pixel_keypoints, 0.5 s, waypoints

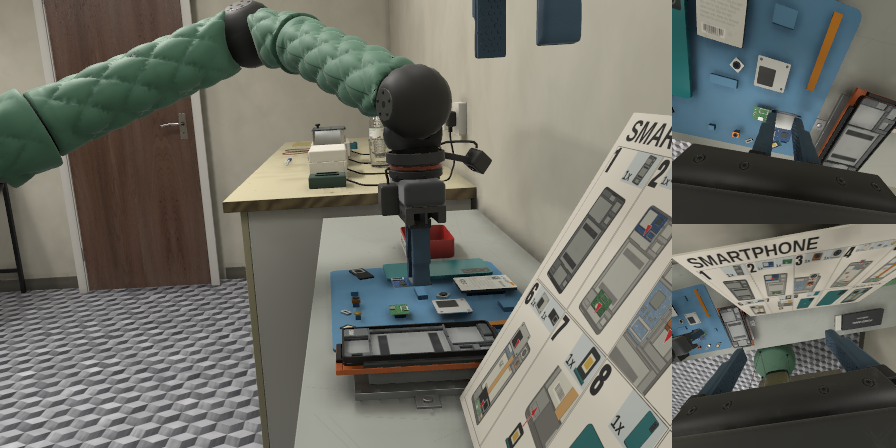R 112 -118 365, 6 97 22, 4 21 -98, 110. L 103 60 744, 6 98 21, 6 21 -98, 23. Camera 1147, -6 -97 -22

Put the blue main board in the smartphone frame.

R682062499650227499724193498 L591434451607588462581579444
